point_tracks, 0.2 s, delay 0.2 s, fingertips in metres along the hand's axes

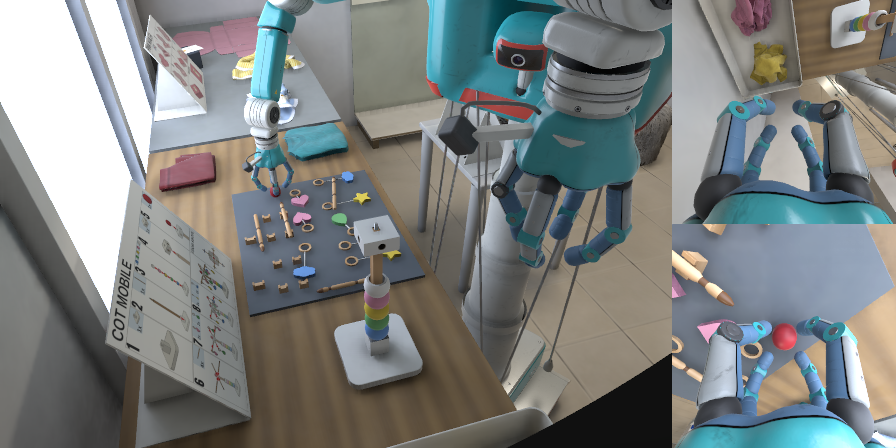R -168 -105 1326, 6 78 62, -23 -59 77, 41, tips 0 -27 123, 27 0 123, 0 27 123, -28 0 123. L 180 14 411, 6 78 62, -73 -39 56, 30, tips 0 22 123, 22 0 123, 0 -22 123, -22 0 123. Base. Camera 771, -6 -78 -62
0: (267.1, 145.7, 1.252)
1: (275.1, 190.5, 1.302)
2: (272.1, 178.7, 1.349)
3 thumb: (0.000, -0.027, 0.123)
4 index: (0.027, 0.000, 0.123)
5 middle: (0.000, 0.027, 0.123)
6 ring: (-0.028, 0.000, 0.123)
10: (584.5, 107.6, 0.336)
11: (519.5, 227.6, 0.425)
12: (577.3, 251.8, 0.397)
13 thumb: (0.000, 0.022, 0.123)
14 index: (0.022, 0.000, 0.123)
15 middle: (0.000, -0.022, 0.123)
16 ring: (-0.022, 0.000, 0.123)
base: (0.000, 0.000, 0.000)

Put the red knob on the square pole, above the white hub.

0: (268.0, 151.3, 1.262)
1: (275.8, 195.6, 1.312)
2: (272.7, 183.6, 1.360)
10: (584.8, 107.7, 0.336)
11: (519.6, 227.8, 0.425)
12: (577.6, 252.0, 0.397)
